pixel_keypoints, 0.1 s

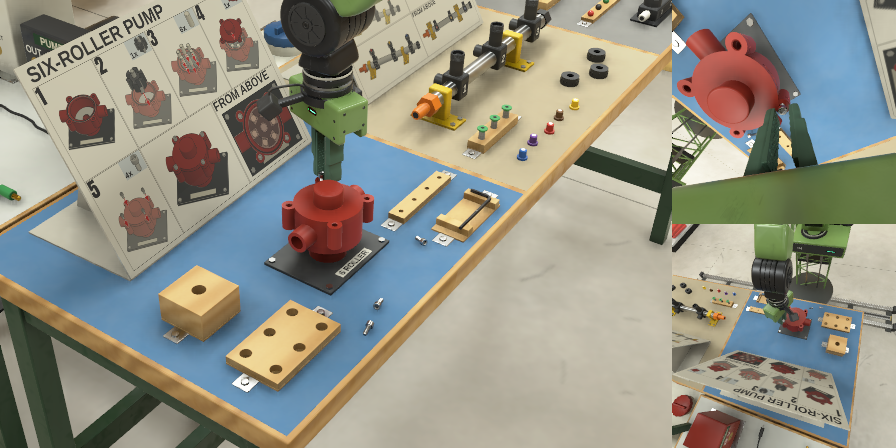R -12 -61 1289, -1 81 59, -59 -48 65, 15. Camera 795, 1 -81 -59

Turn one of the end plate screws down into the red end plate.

R489313502
